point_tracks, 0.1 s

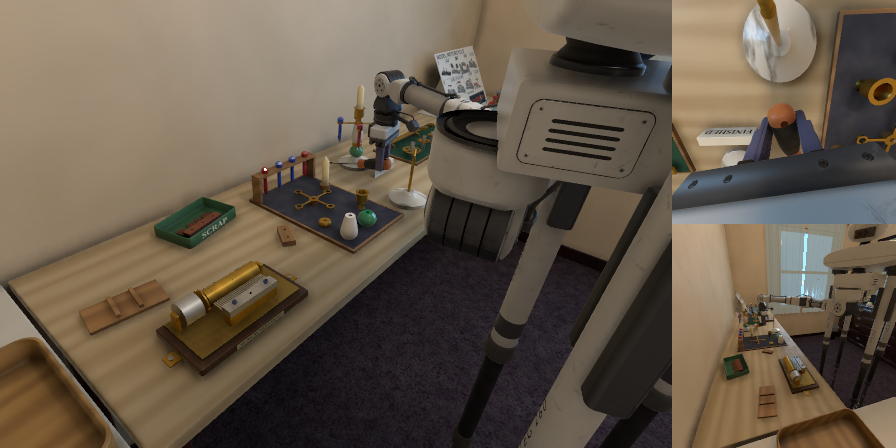R 132 -173 1148, -3 85 53, -46 46 -76, 33. Base. Camera 1348, 5 -84 -54
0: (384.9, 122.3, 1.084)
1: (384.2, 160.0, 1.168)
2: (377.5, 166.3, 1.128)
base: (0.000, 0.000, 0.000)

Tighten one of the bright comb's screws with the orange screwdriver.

0: (376.4, 108.0, 1.068)
1: (383.5, 149.0, 1.132)
2: (382.2, 151.6, 1.115)
